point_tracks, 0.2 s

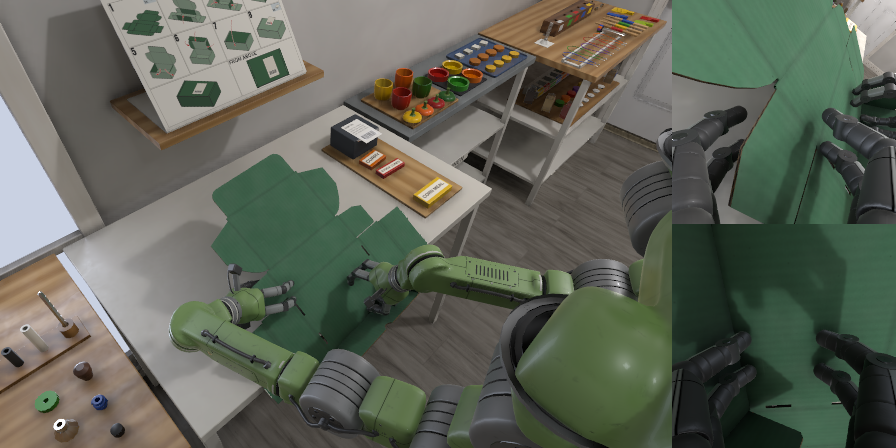R 75 162 1064, -41 30 86, -60 -80 -1, 60, tips 19 -38 147, 18 38 147, -18 38 147, -18 -37 146. L -142 156 1006, 46 -12 88, 89 -4 -46, 70, tips 19 43 147, 18 -43 147, -18 -43 146, -18 45 146. Base. Camera 1703, 3 -69 -72
0: (391.1, 280.4, 0.961)
1: (375.4, 302.7, 1.064)
2: (355.7, 276.4, 1.064)
3: (0.019, -0.038, 0.147)
4: (0.018, 0.038, 0.147)
5: (-0.018, 0.038, 0.147)
6: (-0.018, -0.037, 0.146)
10: (239.4, 305.4, 0.900)
11: (289.5, 291.3, 0.986)
12: (257.5, 290.2, 1.027)
13: (0.019, 0.043, 0.147)
14: (0.018, -0.043, 0.147)
15: (-0.018, -0.043, 0.146)
16: (-0.018, 0.045, 0.146)
base: (0.000, 0.000, 0.000)

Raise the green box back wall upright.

0: (388.3, 278.5, 0.970)
1: (374.9, 303.3, 1.071)
2: (354.6, 277.5, 1.075)
5: (-0.018, 0.038, 0.146)
6: (-0.018, -0.044, 0.148)
10: (247.1, 298.7, 0.914)
11: (295.7, 285.0, 0.999)
12: (263.7, 284.3, 1.041)
16: (-0.018, 0.041, 0.147)
